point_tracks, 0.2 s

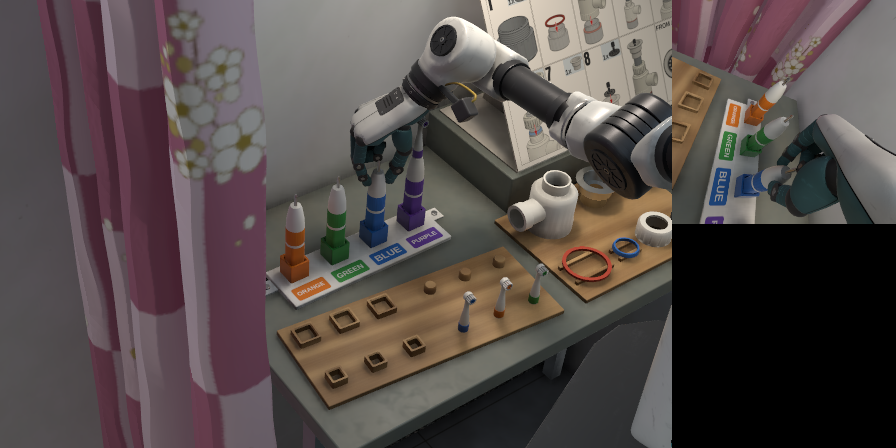R 59 -67 1597, -4 75 66, -98 10 -17, 8, tips 15 29 124, 15 61 125, 6 44 69, -10 40 61, -21 40 55. Base. Camera 1930, 4 -75 -66
0: (381.6, 107.0, 1.517)
1: (385.6, 174.9, 1.599)
2: (366.6, 176.8, 1.594)
3: (0.015, 0.029, 0.124)
4: (0.015, 0.061, 0.125)
5: (0.006, 0.044, 0.069)
6: (-0.010, 0.040, 0.061)
7: (-0.021, 0.040, 0.055)
base: (0.000, 0.000, 0.000)

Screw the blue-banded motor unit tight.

0: (380.8, 106.2, 1.519)
1: (382.1, 174.5, 1.600)
2: (368.3, 175.3, 1.598)
3: (0.016, 0.039, 0.122)
4: (0.017, 0.052, 0.122)
5: (0.006, 0.044, 0.066)
6: (-0.010, 0.040, 0.059)
7: (-0.021, 0.040, 0.054)
